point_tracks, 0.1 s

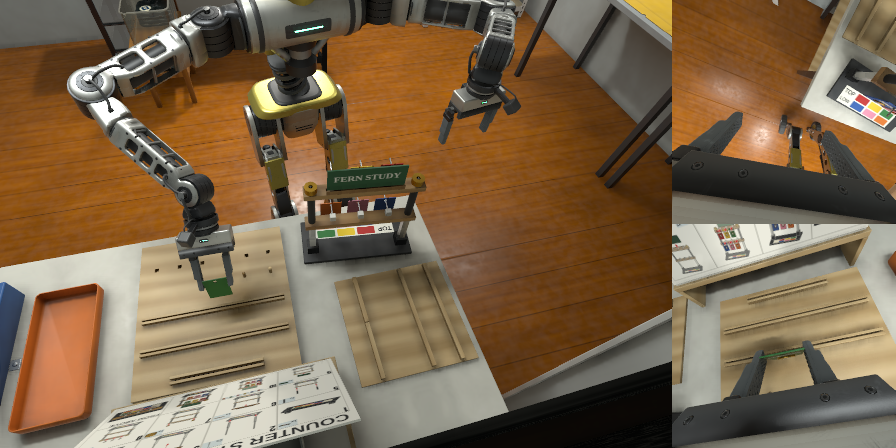R -266 128 851, 11 94 31, -98 16 -14, 51. L 315 -226 947, -3 56 83, -92 30 -24, 110. Base. Camera 898, 3 -56 -83
0: (202.9, 230.1, 0.814)
1: (231.0, 278.0, 0.856)
2: (198.2, 283.9, 0.846)
10: (479.2, 89.7, 0.848)
11: (440.1, 137.7, 0.931)
12: (484.5, 124.8, 0.962)
base: (0.000, 0.000, 0.000)

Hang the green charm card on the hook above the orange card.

0: (218.9, 209.8, 0.818)
1: (244.7, 258.8, 0.859)
2: (214.9, 263.9, 0.850)
10: (479.2, 89.6, 0.848)
11: (440.1, 137.6, 0.931)
12: (484.5, 124.6, 0.962)
